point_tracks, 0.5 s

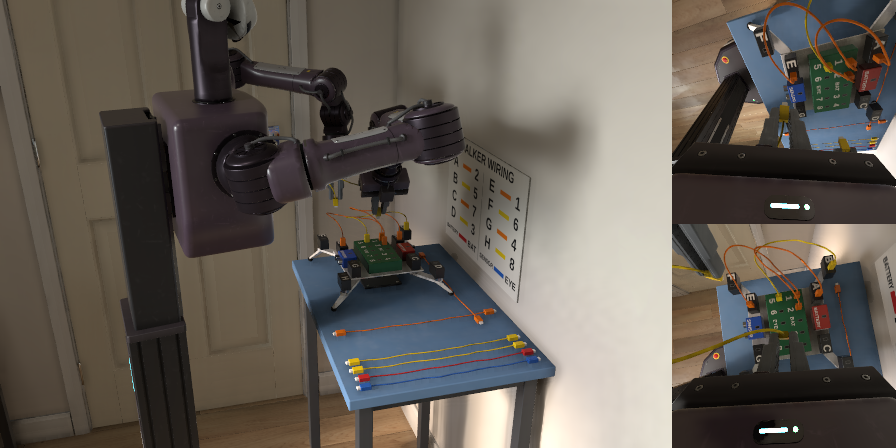R 105 -38 1583, -6 61 79, 99 -7 14, 12. L -1 -75 1668, 0 100 9, 100 1 -9, 12. Base. Camera 789, -2 -92 -38
0: (384.2, 174.6, 1.488)
1: (371.7, 207.8, 1.580)
2: (384.4, 206.9, 1.585)
10: (334.9, 147.0, 1.657)
11: (340.9, 193.9, 1.667)
12: (328.6, 193.8, 1.670)
base: (0.000, 0.000, 0.000)

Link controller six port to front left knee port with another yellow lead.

0: (380.0, 196.0, 1.565)
1: (368.7, 225.0, 1.660)
2: (376.2, 224.3, 1.664)
10: (318.0, 170.4, 1.746)
11: (326.4, 213.9, 1.733)
12: (319.0, 214.5, 1.730)
